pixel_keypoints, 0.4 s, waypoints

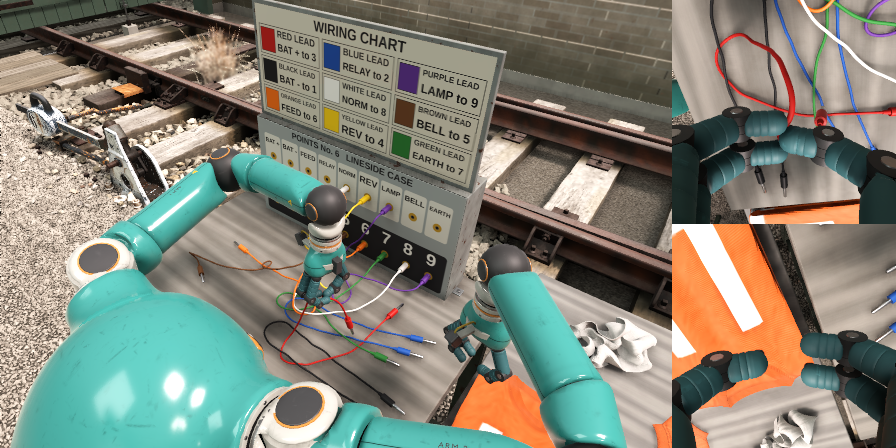R 243 250 825, -1 79 61, -53 -52 66, 21, tips 0 -19 130, 12 18 131, -12 19 130. L -23 153 955, -3 79 61, 77 -37 52, 0, tips 0 6 129, 12 -6 129, -12 -4 131. Base. Camera 1705, 1 -79 -62

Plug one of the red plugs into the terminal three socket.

R649642500642719502628698498t500500500i500501500m500500501 L489560482492623482484627485t500488491i500509495m500512492 B500500500
